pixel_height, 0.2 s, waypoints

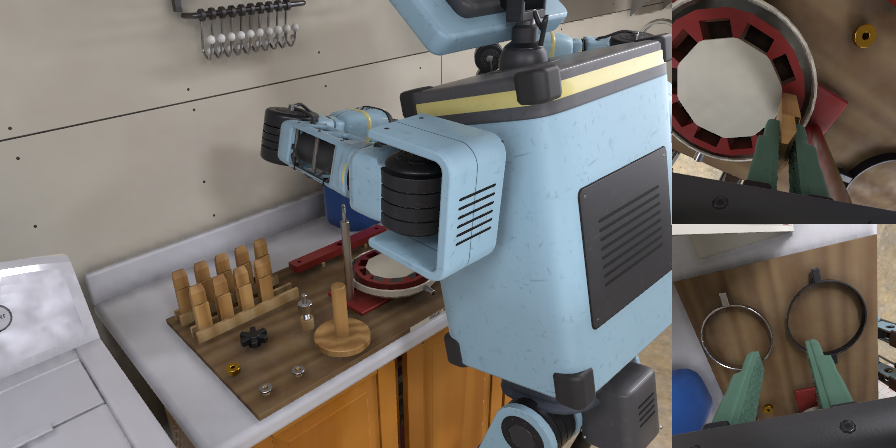R 355 420 1377, 0 100 -1, 63 -1 -77, 38. L 117 542 1165, 1 100 1, 55 -1 83, 10. Base. Camera 679, -3 42 91, 100 8 0

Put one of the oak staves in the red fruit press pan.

R485139259500500500500 L403224132500500501490 B500500500
